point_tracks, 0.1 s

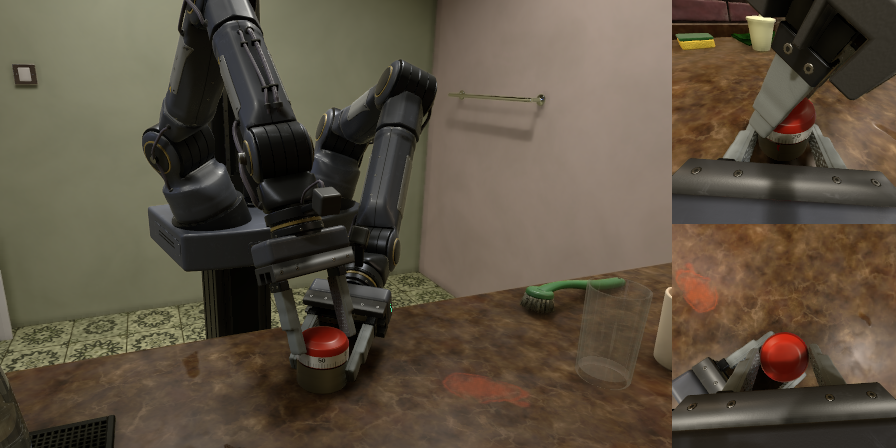R -16 130 580, 24 97 -7, -80 16 -57, 61. L -14 168 597, -32 57 -75, -94 -11 31, 61. Camera 352, 2 -96 -29
0: (297.7, 234.7, 0.588)
1: (348.6, 324.1, 0.603)
2: (292.5, 343.8, 0.557)
10: (352.5, 293.9, 0.687)
11: (293.0, 354.8, 0.609)
12: (355.2, 368.2, 0.584)

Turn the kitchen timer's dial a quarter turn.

0: (298.0, 233.8, 0.587)
1: (353.4, 321.7, 0.606)
2: (287.5, 344.8, 0.552)
10: (352.1, 293.7, 0.687)
11: (283.0, 352.6, 0.613)
12: (365.3, 370.3, 0.580)
